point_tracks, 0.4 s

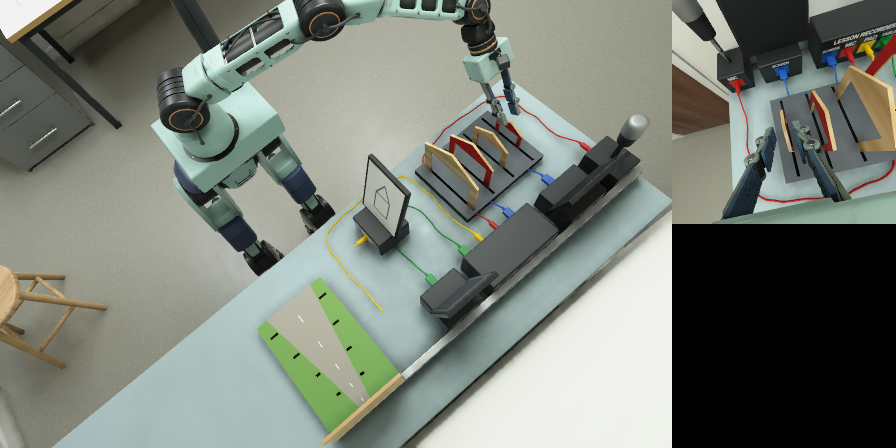R 432 -282 1181, 49 68 54, -77 63 -10, 31. Base. Camera 1185, -18 -36 -92
0: (491.4, 70.2, 1.116)
1: (513.6, 105.0, 1.184)
2: (498.9, 117.2, 1.179)
base: (0.000, 0.000, 0.000)

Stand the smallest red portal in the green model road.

0: (492.2, 82.2, 1.148)
1: (513.5, 115.6, 1.215)
2: (499.2, 127.4, 1.210)
